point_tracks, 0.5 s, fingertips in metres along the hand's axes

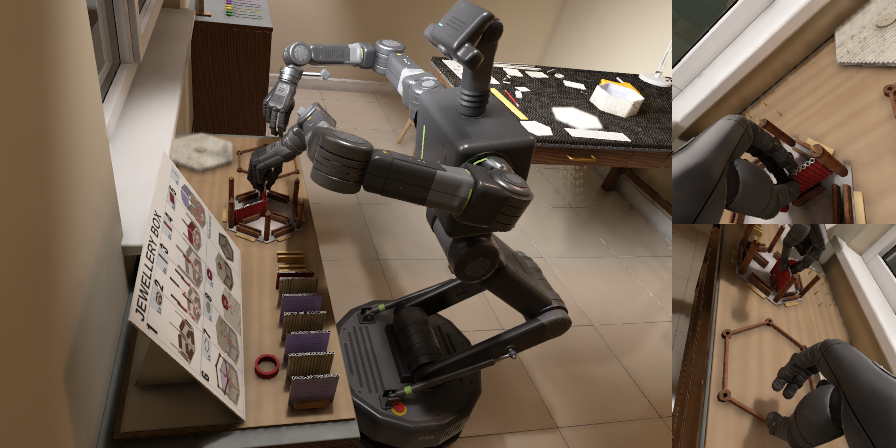R -164 -282 1463, -14 78 61, -34 54 -77, 21, tips 15 29 124, 24 65 125, 6 65 125, -10 41 66, -21 39 60. L -184 -99 1239, -18 78 60, 97 5 23, 2, tips 15 -36 124, 24 -54 126, 6 -54 126, -10 -41 59, -21 -41 53. Base. Camera 775, 14 -78 -61
0: (283.4, 91.4, 1.390)
1: (283.2, 126.6, 1.479)
2: (277.3, 131.8, 1.447)
3 thumb: (0.015, 0.029, 0.124)
4 index: (0.024, 0.065, 0.125)
5 middle: (0.006, 0.065, 0.125)
6 ring: (-0.010, 0.041, 0.066)
7 little: (-0.021, 0.039, 0.060)
10: (267.3, 142.5, 1.167)
11: (267.2, 184.2, 1.242)
12: (258.3, 183.6, 1.236)
13 thumb: (0.015, -0.036, 0.124)
14 index: (0.024, -0.054, 0.126)
15 middle: (0.006, -0.054, 0.126)
16 ring: (-0.010, -0.041, 0.059)
17 little: (-0.021, -0.041, 0.053)
base: (0.000, 0.000, 0.000)

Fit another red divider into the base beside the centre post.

0: (283.4, 91.4, 1.390)
1: (283.2, 126.5, 1.479)
2: (277.3, 131.8, 1.447)
3 thumb: (0.015, 0.028, 0.124)
6 ring: (-0.010, 0.041, 0.065)
10: (267.1, 144.4, 1.170)
11: (266.5, 185.8, 1.245)
12: (258.6, 185.3, 1.240)
13 thumb: (0.016, -0.043, 0.122)
14 index: (0.023, -0.051, 0.125)
15 middle: (0.006, -0.050, 0.124)
16 ring: (-0.010, -0.041, 0.060)
